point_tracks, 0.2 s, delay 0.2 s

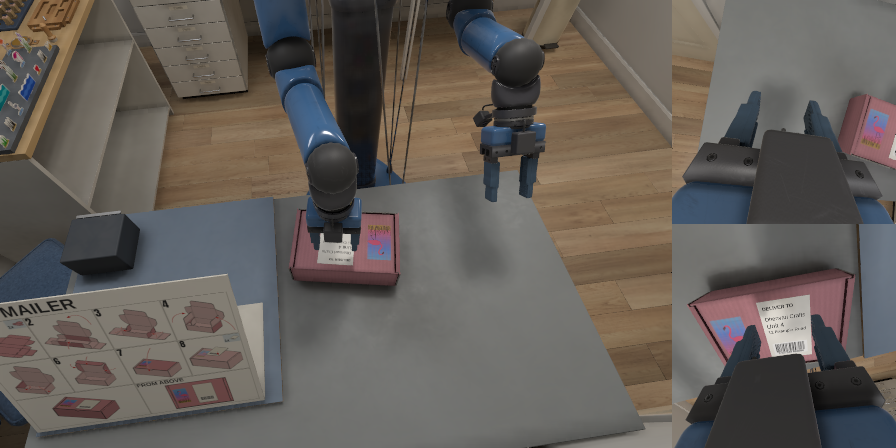R -1 36 713, 2 53 85, -100 -3 5, 65. L 325 -60 666, 10 94 34, -99 12 -3, 56. Base. Camera 761, -2 -50 -86
0: (333.0, 207.1, 0.612)
1: (355.7, 241.7, 0.711)
2: (313.8, 240.3, 0.715)
10: (511.9, 125.7, 0.626)
11: (487.7, 193.5, 0.665)
12: (527.2, 188.9, 0.667)
base: (0.000, 0.000, 0.000)

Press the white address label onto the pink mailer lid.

0: (328.8, 175.8, 0.625)
1: (355.4, 214.2, 0.724)
2: (306.8, 212.7, 0.729)
10: (511.7, 125.3, 0.626)
11: (487.7, 193.2, 0.665)
12: (527.1, 188.5, 0.667)
